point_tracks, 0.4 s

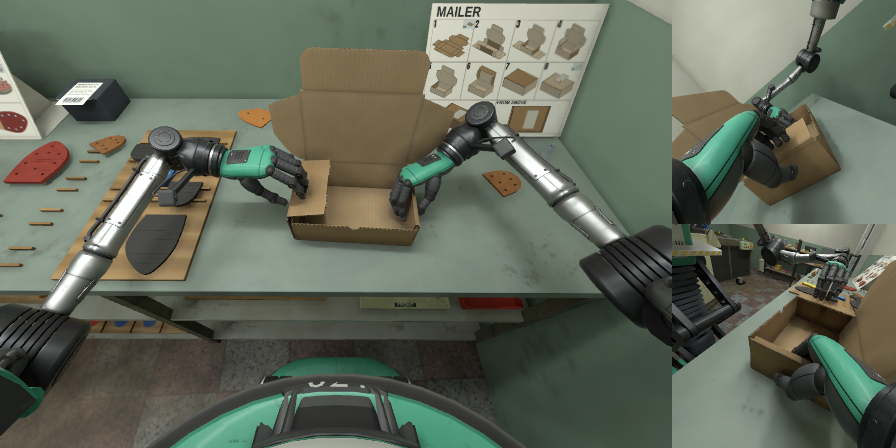R 163 -18 555, -8 87 49, -99 -1 -15, 1, tips 20 43 123, 16 60 125, 3 59 124, -12 56 120, -29 56 109. L -90 -56 512, 59 47 65, -80 29 52, 36, tips 15 -21 124, 21 -72 125, 4 -72 125, -12 -73 121, -27 -75 109. Base. Head 0 50. Camera 479, 0 -55 -83
0: (423.8, 160.1, 0.497)
1: (414.4, 214.8, 0.557)
2: (405.1, 214.6, 0.554)
3: (0.020, 0.043, 0.123)
4: (0.016, 0.060, 0.125)
5: (0.003, 0.059, 0.124)
6: (-0.012, 0.056, 0.120)
7: (-0.029, 0.056, 0.109)
10: (240.0, 156.8, 0.434)
11: (280.3, 199.9, 0.527)
12: (300.3, 190.3, 0.498)
13: (0.015, -0.021, 0.124)
14: (0.021, -0.072, 0.125)
15: (0.004, -0.072, 0.125)
16: (-0.012, -0.073, 0.121)
17: (-0.027, -0.075, 0.109)
base: (0.000, 0.000, 0.000)
head: (0.000, 0.878)

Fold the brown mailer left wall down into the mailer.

0: (421.8, 166.4, 0.516)
1: (413.5, 220.2, 0.569)
2: (405.0, 219.9, 0.566)
3: (0.020, 0.076, 0.103)
4: (0.020, 0.037, 0.116)
5: (0.004, 0.051, 0.121)
6: (-0.012, 0.054, 0.120)
7: (-0.028, 0.056, 0.109)
10: (271.1, 153.9, 0.428)
11: (289.6, 200.3, 0.530)
12: (314.4, 195.7, 0.513)
13: (0.015, -0.020, 0.124)
14: (0.022, -0.072, 0.125)
15: (0.003, -0.073, 0.126)
16: (-0.012, -0.073, 0.122)
17: (-0.028, -0.074, 0.109)
head: (-0.001, 0.877)
